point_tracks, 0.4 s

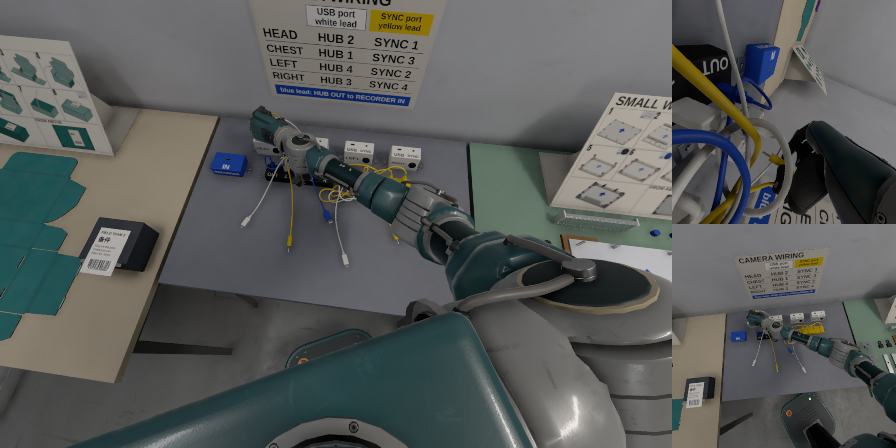R -181 -294 813, 0 -73 69, -100 -2 -2, 0, tips 18 35 106, 19 55 108, 7 45 63, -10 43 56, -22 42 51. Base. Head -18 65. Camera 741, 0 -41 -91
0: (262.5, 139.9, 0.731)
1: (273.4, 116.9, 0.813)
2: (266.1, 116.7, 0.813)
3: (0.018, 0.035, 0.106)
4: (0.019, 0.055, 0.108)
5: (0.007, 0.045, 0.063)
6: (-0.010, 0.043, 0.056)
7: (-0.022, 0.042, 0.051)
base: (0.000, 0.000, 0.000)
head: (-0.316, 1.142)

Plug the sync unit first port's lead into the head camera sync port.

0: (264.8, 146.1, 0.749)
1: (275.2, 120.8, 0.827)
2: (267.9, 120.8, 0.827)
3: (0.019, 0.051, 0.097)
4: (0.022, 0.040, 0.098)
7: (-0.022, 0.041, 0.051)
